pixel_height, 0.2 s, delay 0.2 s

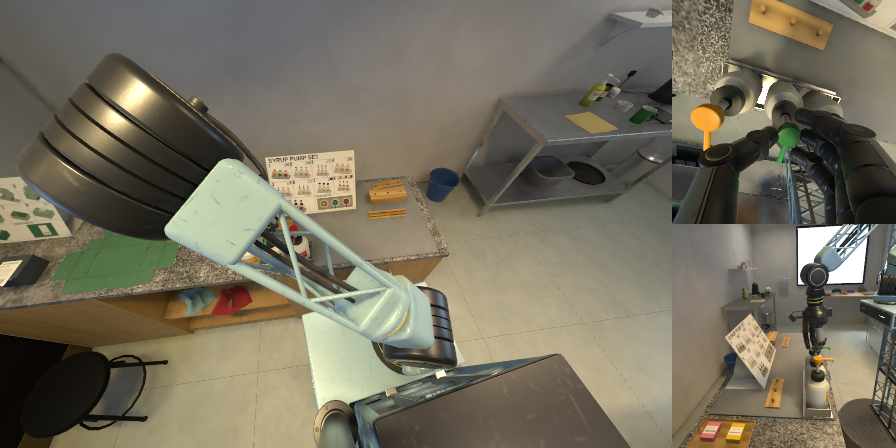R -277 705 473, 9 99 -5, 93 -7 36, 26, tips 0 -19 175, 30 21 177, 0 31 179, -30 21 178. Base. Camera 940, 0 81 58, 100 0 0

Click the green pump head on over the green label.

R261228245500500500485t500512496i500500500m500479495r500500500 B500500500
